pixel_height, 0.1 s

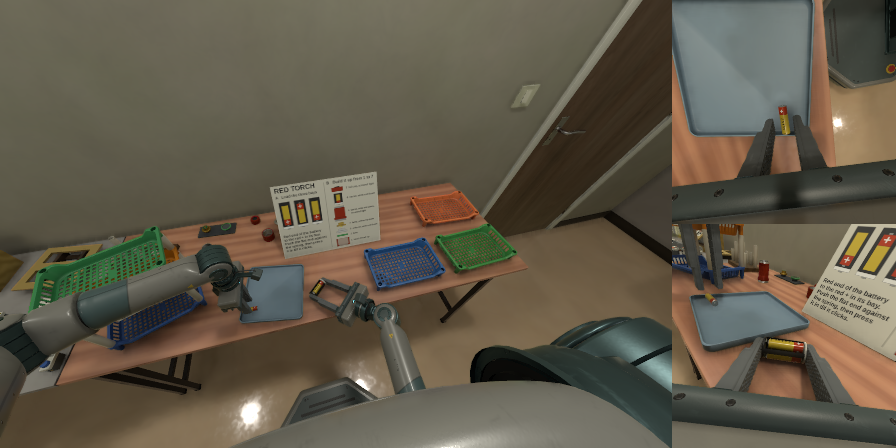R -59 755 355, -81 31 50, 52 0 85, 62. L -289 725 286, 1 100 0, 21 0 -98, 28. Base. Camera 776, 0 75 66, 100 0 0

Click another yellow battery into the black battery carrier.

R318288019500500500490 L246304051 B500500500
